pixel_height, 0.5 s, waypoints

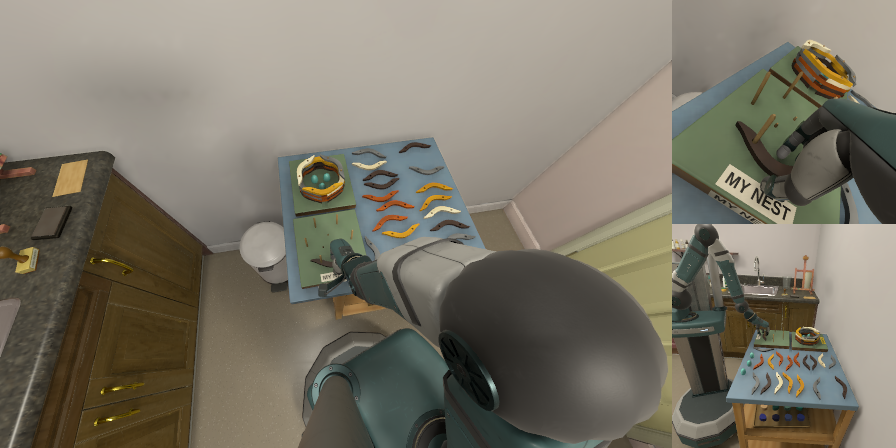R -4 697 228, -17 98 -3, -17 0 98, 15, tips 15 26 125, 15 68 126, 7 44 73. Base. Head 62 63. Camera 740, 0 89 45, 100 0 0

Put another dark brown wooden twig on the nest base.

R338251100501501498501t500500500i500499500m500500501 B500500500
